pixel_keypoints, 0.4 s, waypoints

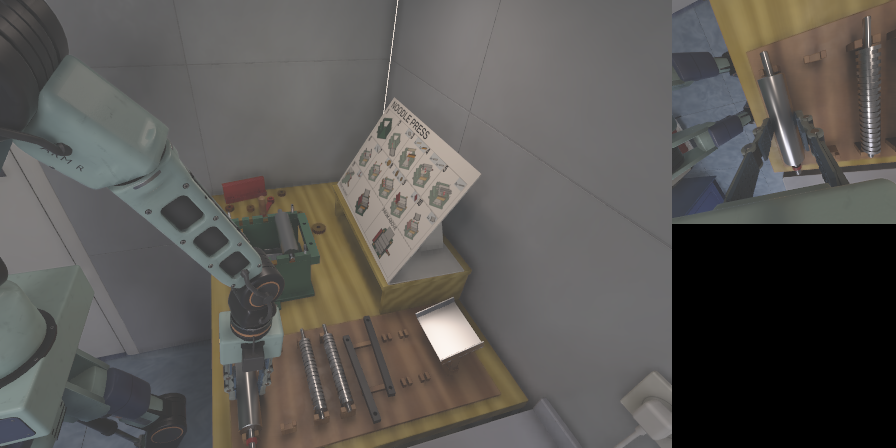R -164 299 663, -18 80 58, 95 -3 32, 39. Base. Camera 700, 4 -79 -62

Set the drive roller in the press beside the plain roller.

R413676491397738494423732489 B500500500
